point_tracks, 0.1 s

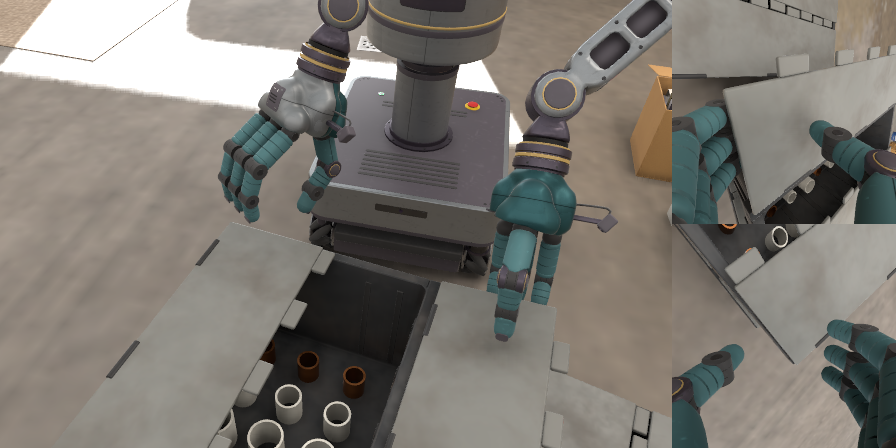R -107 -46 1034, -34 87 37, -73 0 -68, 112, tips 0 -71 232, 37 69 235, 0 69 235, -37 69 235. L 273 148 906, -19 98 5, -38 -2 -93, 70, tips 0 50 232, 37 -50 235, 0 -48 235, -37 -48 235. Camera 1213, 2 -75 -66
0: (296.7, 136.1, 0.990)
1: (303.7, 198.7, 1.078)
2: (244.8, 196.3, 0.989)
3: (0.000, -0.071, 0.232)
4: (0.037, 0.069, 0.235)
5: (0.000, 0.069, 0.235)
6: (-0.037, 0.069, 0.235)
10: (523.3, 242.1, 0.899)
11: (504.9, 320.4, 0.864)
12: (510.5, 313.2, 0.947)
13: (0.000, 0.050, 0.232)
14: (0.037, -0.050, 0.235)
15: (0.000, -0.048, 0.235)
16: (-0.037, -0.048, 0.235)

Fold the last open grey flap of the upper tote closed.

0: (274.7, 115.2, 0.987)
1: (292.5, 178.9, 1.088)
2: (215.8, 176.3, 0.978)
3: (0.000, -0.090, 0.232)
4: (0.037, 0.087, 0.235)
5: (0.000, 0.087, 0.235)
6: (-0.037, 0.087, 0.235)
10: (522.6, 223.4, 0.875)
11: (500.6, 303.3, 0.846)
12: (513.5, 296.6, 0.925)
13: (0.000, 0.051, 0.232)
14: (0.037, -0.047, 0.235)
16: (-0.037, -0.049, 0.235)
